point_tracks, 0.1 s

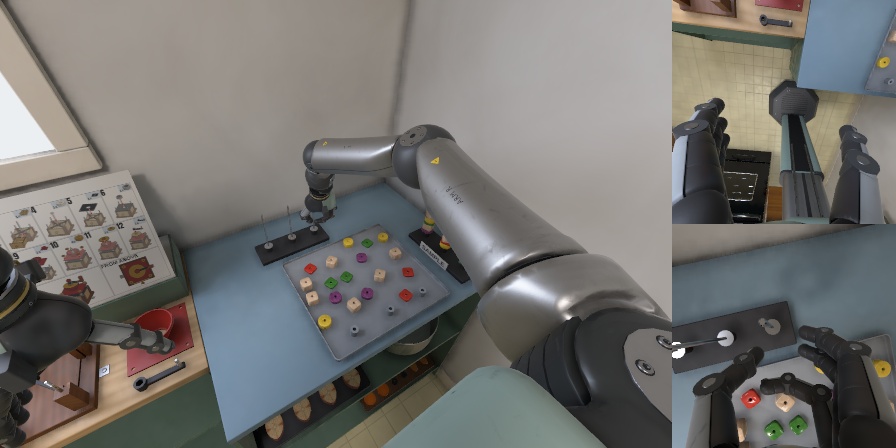R -54 -24 939, -6 44 90, 93 -30 20, 39, tips 0 -33 145, 23 25 147, 0 24 147, -23 -19 118. L -289 184 338, 0 75 67, 85 -35 39, 126, tips 0 76 145, 23 -74 147, 0 -74 147, -23 -74 147. Base. Head -32 42. Camera 728, 0 -74 -67
0: (318.8, 196.8, 0.832)
1: (310.3, 218.4, 0.933)
2: (327.0, 213.2, 0.945)
3: (0.000, -0.033, 0.145)
4: (0.023, 0.025, 0.147)
5: (0.000, 0.024, 0.147)
6: (-0.023, -0.019, 0.118)
10: (18.2, 326.5, 0.258)
11: (159.8, 345.0, 0.367)
12: (13.9, 414.5, 0.310)
13: (0.000, 0.076, 0.145)
14: (0.023, -0.074, 0.147)
15: (0.000, -0.074, 0.147)
16: (-0.023, -0.074, 0.147)
base: (0.000, 0.000, 0.000)
head: (-0.554, 0.728)

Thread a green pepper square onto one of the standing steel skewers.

0: (330.7, 200.7, 0.825)
1: (320.4, 221.1, 0.927)
2: (337.9, 217.9, 0.936)
6: (-0.023, -0.020, 0.112)
10: (18.4, 326.3, 0.259)
11: (159.8, 344.9, 0.367)
12: (13.9, 414.3, 0.310)
